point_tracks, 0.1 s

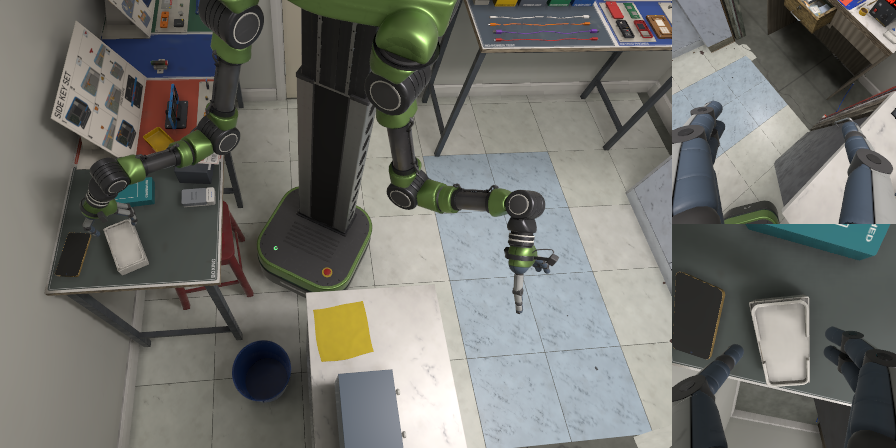R -668 5 1343, -7 46 89, 88 -39 27, 90, tips 0 -55 146, 12 53 147, -12 52 147. L 515 167 1175, 42 76 50, -61 64 -46, 126, tips 0 75 145, 12 -74 147, -12 -74 147. Base. Camera 1332, 6 -46 -89
0: (97.2, 204.9, 1.236)
1: (94.7, 231.8, 1.328)
2: (131.7, 217.4, 1.357)
3: (0.000, -0.055, 0.146)
4: (0.012, 0.053, 0.147)
5: (-0.012, 0.052, 0.147)
10: (520.6, 253.6, 1.115)
11: (518.2, 306.6, 1.142)
12: (541.1, 267.4, 1.209)
13: (0.000, 0.075, 0.145)
14: (0.012, -0.074, 0.147)
15: (-0.012, -0.074, 0.147)
base: (0.000, 0.000, 0.000)

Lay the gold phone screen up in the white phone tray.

0: (95.8, 203.9, 1.234)
1: (91.6, 231.1, 1.322)
2: (129.2, 218.1, 1.354)
3: (0.000, -0.052, 0.146)
4: (0.012, 0.051, 0.147)
5: (-0.012, 0.051, 0.147)
10: (520.6, 253.6, 1.115)
11: (518.1, 306.6, 1.142)
12: (541.1, 267.3, 1.209)
